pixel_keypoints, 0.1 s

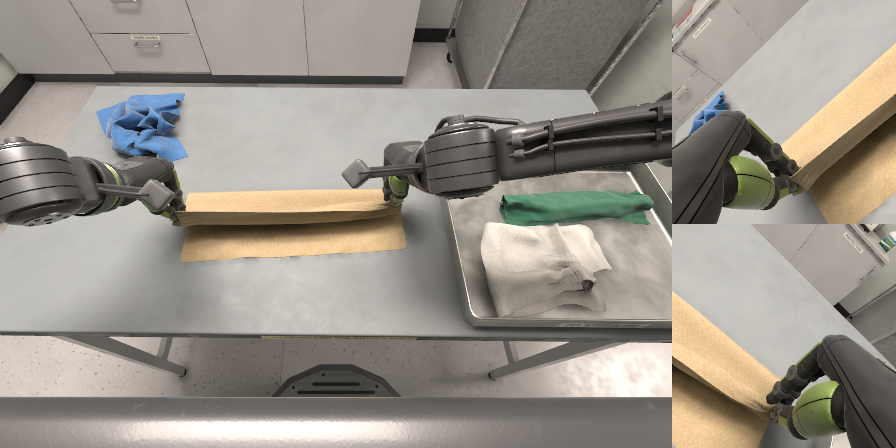R 95 -48 546, -1 52 85, -13 -85 52, 0, tips 13 37 125, 22 47 124, 7 49 126, -10 43 56, -22 42 51. L -260 -21 527, 0 53 85, -10 84 -53, 0, tips 14 -41 125, 25 -46 124, 8 -50 125, -10 -43 56, -22 -41 51. Base. Head 0 58. Camera 1328, 0 -53 -85

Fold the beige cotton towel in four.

R568405515557484512554470512t505532486i497487494m497486492r500500500l500500500 L305433517339510514344495514t505469486i493512494m497514492r500500500l500500500 B500500500
